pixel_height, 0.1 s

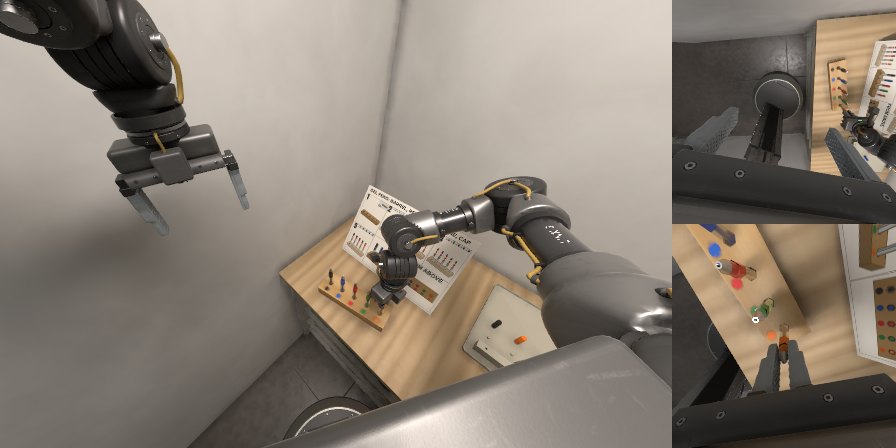R 148 665 305, -1 100 0, 78 0 63, 11. L -208 244 259, 4 100 -8, 88 0 48, 110. Base. Camera 786, 0 72 69, 100 0 0

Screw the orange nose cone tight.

R383301122500500500515 L204212543 B500500500
